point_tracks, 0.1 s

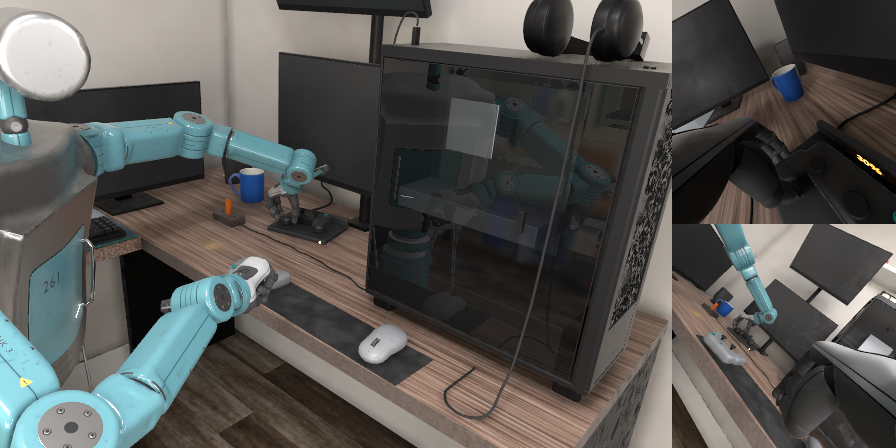R -130 134 996, 19 56 81, 33 -81 48, 0, tips 21 44 81, 17 47 124, 6 44 74. L -139 -20 1565, 11 82 57, 80 27 -54, 33, tips 16 -21 124, 21 -69 125, 4 -69 125. Camera 602, 4 -93 -37
0: (240.9, 264.1, 0.899)
1: (260.7, 302.0, 0.991)
2: (265.1, 292.3, 1.001)
3: (0.021, 0.044, 0.081)
4: (0.017, 0.047, 0.124)
5: (0.006, 0.044, 0.074)
10: (278.7, 179.3, 1.497)
11: (293.0, 218.3, 1.551)
12: (278.8, 213.4, 1.579)
13: (0.016, -0.021, 0.124)
14: (0.021, -0.069, 0.125)
15: (0.004, -0.069, 0.125)

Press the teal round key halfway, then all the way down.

0: (240.9, 264.0, 0.899)
1: (260.7, 302.0, 0.991)
2: (265.1, 292.2, 1.001)
4: (0.017, 0.047, 0.125)
5: (0.006, 0.043, 0.075)
10: (278.6, 179.7, 1.498)
11: (291.1, 217.9, 1.555)
12: (280.7, 214.4, 1.576)
13: (0.017, -0.030, 0.122)
14: (0.021, -0.063, 0.124)
15: (0.004, -0.066, 0.124)
